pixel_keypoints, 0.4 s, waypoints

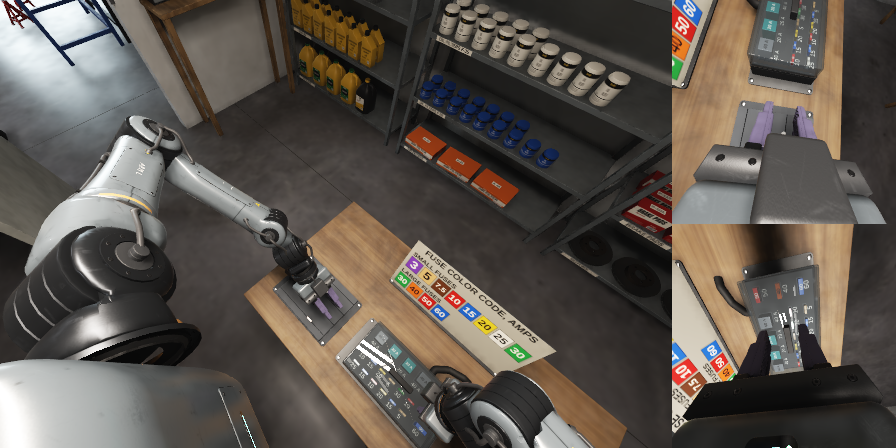R 207 391 598, 0 48 87, -71 61 -34, 40. L -11 232 759, 49 79 37, -72 61 -34, 31. Base. Camera 893, 0 -48 -88

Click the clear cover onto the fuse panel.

done
